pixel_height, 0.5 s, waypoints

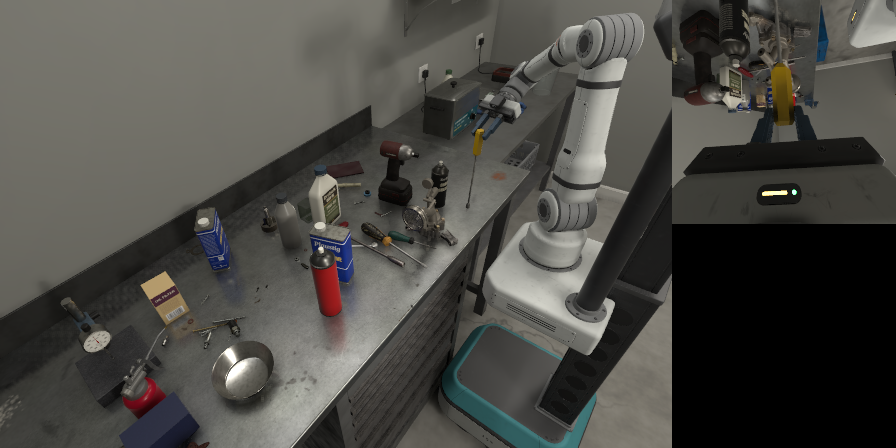R 396 563 1060, -67 55 -50, 60 1 -80, 29. Base. Camera 853, -6 64 77, 100 10 0

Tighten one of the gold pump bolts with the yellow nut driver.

R479134285522500470498
